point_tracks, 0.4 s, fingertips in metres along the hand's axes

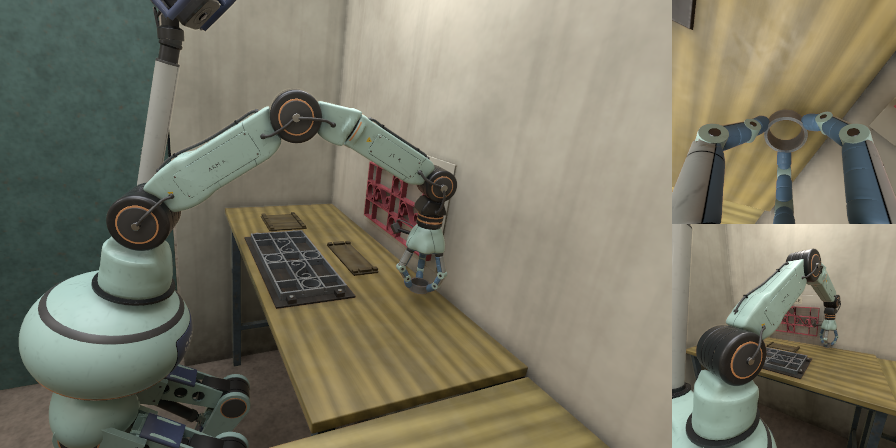R 206 143 975, -8 94 34, 95 -2 30, 42, tips 0 -27 146, 27 15 146, -25 15 146. Base. Camera 507, 8 -94 -34
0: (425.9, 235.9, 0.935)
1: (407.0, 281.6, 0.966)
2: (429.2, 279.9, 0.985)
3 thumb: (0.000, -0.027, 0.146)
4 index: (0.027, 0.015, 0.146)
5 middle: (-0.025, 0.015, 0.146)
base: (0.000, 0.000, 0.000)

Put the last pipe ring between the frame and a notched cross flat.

0: (392.9, 218.8, 0.983)
1: (378.3, 262.7, 1.016)
2: (395.0, 261.7, 1.030)
3 thumb: (0.000, -0.002, 0.134)
4 index: (-0.005, -0.003, 0.128)
5 middle: (0.006, -0.003, 0.127)
